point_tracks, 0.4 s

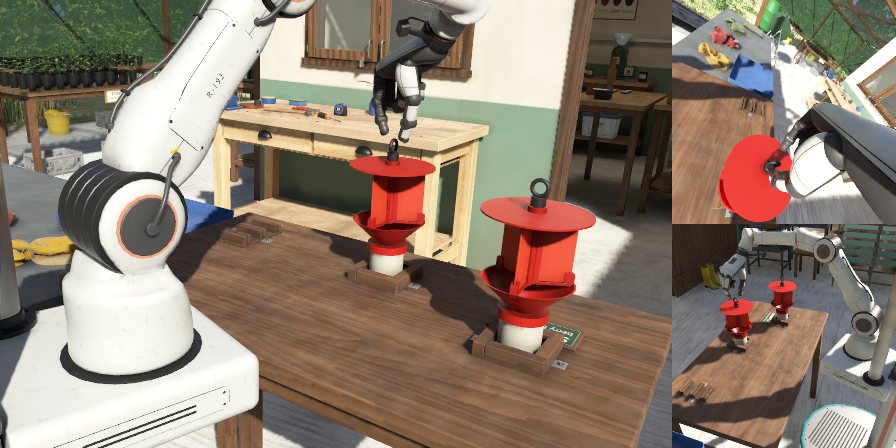R 116 -191 1269, -4 93 35, -53 -32 78, 24, tips 21 34 177, 22 98 178, 9 61 105, -14 57 94, -31 55 84. Base. Camera 1392, 4 -95 -31
0: (397.7, 66.8, 1.226)
1: (399.7, 130.1, 1.251)
2: (386.4, 125.6, 1.286)
3: (0.021, 0.034, 0.177)
4: (0.022, 0.098, 0.178)
5: (0.009, 0.061, 0.105)
6: (-0.014, 0.057, 0.094)
7: (-0.031, 0.055, 0.084)
base: (0.000, 0.000, 0.000)

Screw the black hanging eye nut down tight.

0: (398.5, 79.7, 1.237)
1: (401.7, 141.9, 1.266)
2: (382.3, 138.1, 1.287)
3: (0.022, 0.034, 0.177)
4: (0.021, 0.098, 0.178)
5: (0.009, 0.062, 0.105)
7: (-0.030, 0.055, 0.084)
